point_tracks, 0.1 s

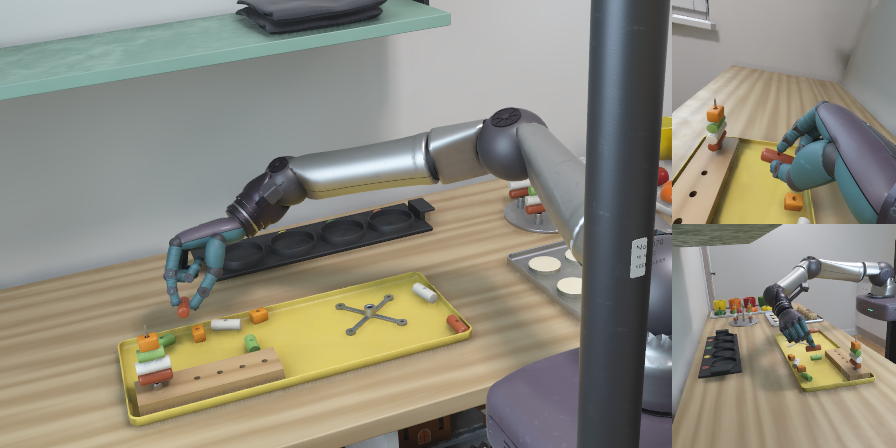R -220 109 1225, -19 97 -14, -97 -21 -15, 4, tips 15 33 124, 16 60 126, 7 43 71, -10 40 63, -21 39 57. Base. Camera 1498, -9 -91 -41
0: (202.0, 217.9, 1.242)
1: (192.4, 299.2, 1.227)
2: (176.4, 296.0, 1.223)
3: (0.015, 0.033, 0.124)
4: (0.016, 0.060, 0.126)
5: (0.007, 0.043, 0.071)
6: (-0.010, 0.040, 0.063)
7: (-0.021, 0.039, 0.057)
base: (0.000, 0.000, 0.000)

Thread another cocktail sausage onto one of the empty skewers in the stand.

0: (249.5, 193.8, 1.281)
1: (235.7, 271.2, 1.258)
2: (222.7, 267.9, 1.257)
3: (0.016, 0.038, 0.123)
4: (0.017, 0.055, 0.124)
5: (0.007, 0.044, 0.071)
7: (-0.021, 0.040, 0.056)
